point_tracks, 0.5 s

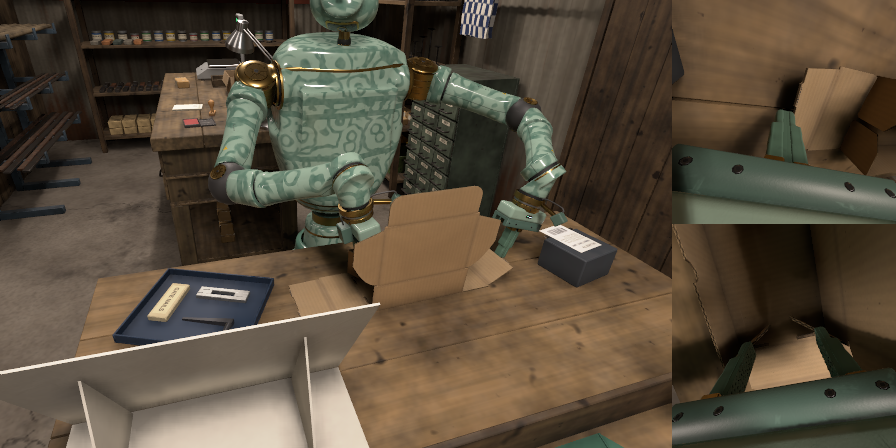R 69 85 900, 21 84 50, 34 42 -84, 71. L 402 67 1021, -31 88 36, -89 -14 -43, 0. Base. Camera 583, 2 -88 -48
0: (357.0, 215.3, 0.840)
1: (358.9, 252.6, 0.938)
2: (376.0, 273.8, 0.862)
10: (523.4, 206.3, 0.978)
11: (497.3, 250.0, 1.016)
12: (503.3, 250.9, 1.025)
base: (0.000, 0.000, 0.000)

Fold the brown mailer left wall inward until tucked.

0: (357.0, 221.1, 0.846)
1: (358.7, 258.1, 0.944)
2: (375.6, 279.3, 0.867)
10: (520.5, 207.8, 0.973)
11: (485.1, 246.9, 0.993)
12: (489.9, 250.0, 1.003)
